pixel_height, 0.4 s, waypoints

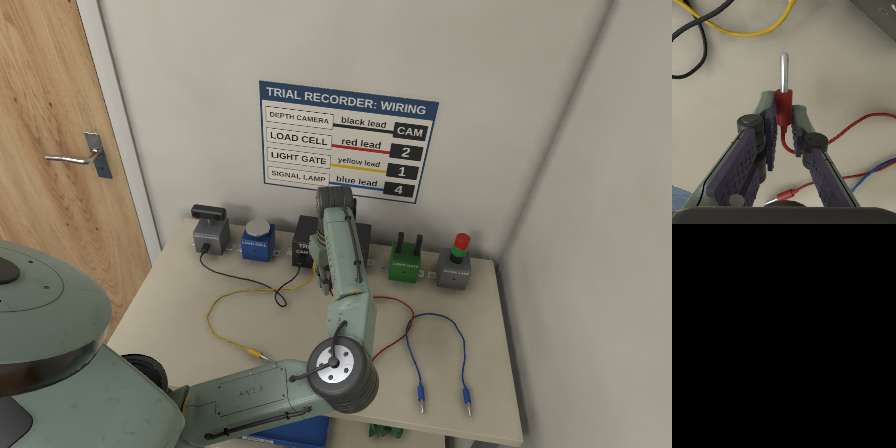R 36 844 740, 0 100 0, 90 0 44, 12. Base. Camera 933, 4 66 75, 100 -7 0

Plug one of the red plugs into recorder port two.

R326275065501562500488 B500500500
